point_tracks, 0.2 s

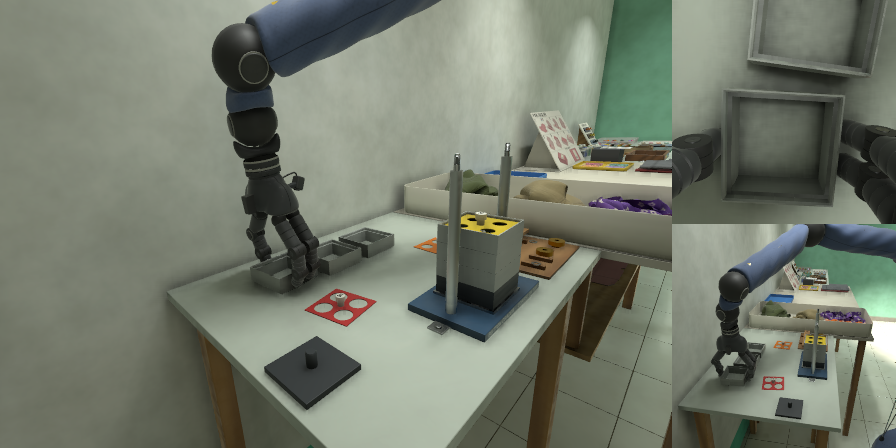R -98 79 642, 14 92 36, 73 15 -67, 88, tips 0 -58 177, 15 52 179, -15 52 178. Camera 286, -6 -95 -29
0: (270.1, 205.0, 0.598)
1: (266.2, 258.4, 0.678)
2: (302.2, 271.7, 0.606)
3: (0.000, -0.058, 0.177)
4: (0.015, 0.052, 0.179)
5: (-0.015, 0.052, 0.178)

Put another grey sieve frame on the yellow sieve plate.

0: (270.1, 204.6, 0.598)
1: (268.8, 259.1, 0.672)
2: (299.0, 270.2, 0.611)
3: (0.000, -0.047, 0.176)
4: (0.015, 0.047, 0.178)
5: (-0.015, 0.045, 0.177)
